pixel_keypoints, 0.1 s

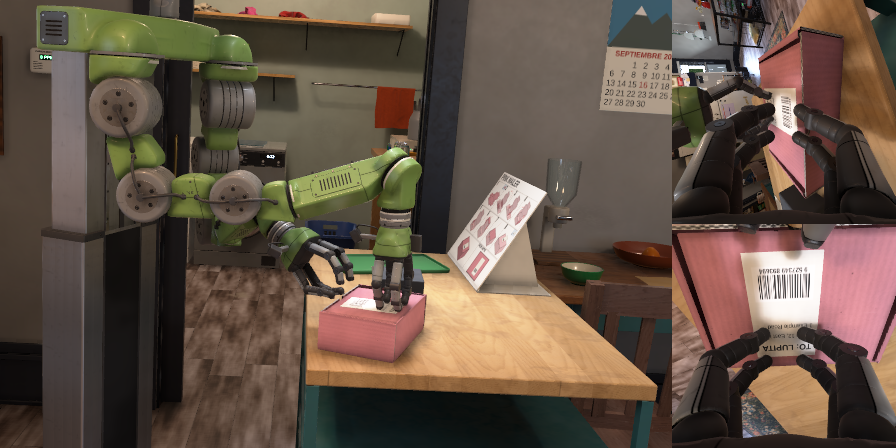R 110 149 1548, -2 98 19, 35 -17 92, 29, tips 18 -23 147, 18 23 147, -18 23 146, -18 -22 147. L 5 121 1588, 71 62 -34, -48 78 41, 20, tips 18 18 147, 18 -18 147, -18 -19 147, -18 18 146. Base. Camera 1364, 6 -98 -18

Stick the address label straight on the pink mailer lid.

R556531500550625499558614503t500495502i500500500m500500500r500500500 L463531509497598507507573505t500500500i500500500m500500500r500500500 B500500500
